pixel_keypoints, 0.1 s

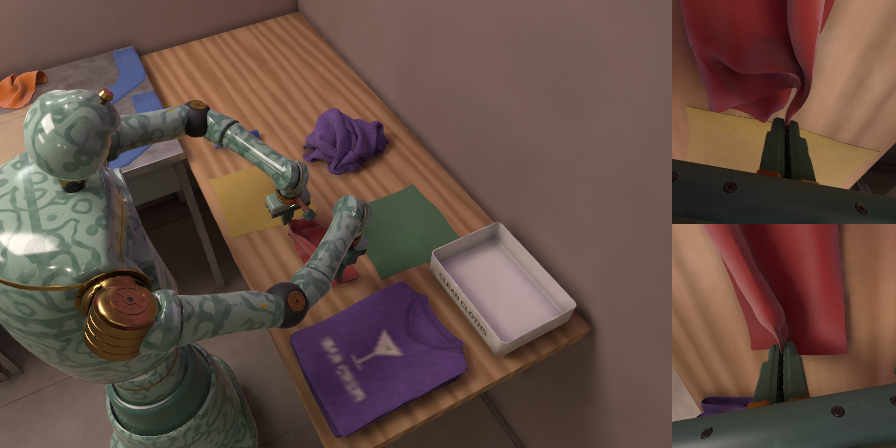R 2 126 1390, -17 72 68, 87 -21 45, 3. L -139 -13 1510, -13 51 85, -88 34 -34, 2. Base. Camera 1984, -3 -64 -77

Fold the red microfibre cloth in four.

R508524502494575500504570503 L452457502447495502451492501 B500500500
